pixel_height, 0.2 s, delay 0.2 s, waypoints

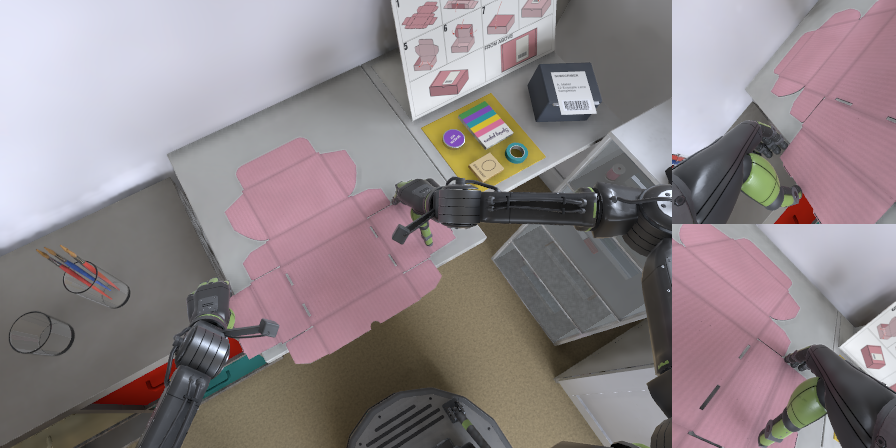R 141 881 372, 10 99 -9, -49 13 86, 96, tips 15 -12 123, 21 106 124, 4 106 125, -13 107 122, -28 104 102. L -233 890 182, -4 100 -1, 24 0 -97, 56, tips 15 -11 124, 21 -82 125, 4 -82 125, -12 -83 122, -27 -85 109. Base. Camera 903, -2 92 38, 100 2 0

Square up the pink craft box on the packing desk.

R412217031499500499500t500500500i500500500m500498501r500500500l500500500 L225309023500500500499t500500500i500501500m500500500l500499501 B500500500
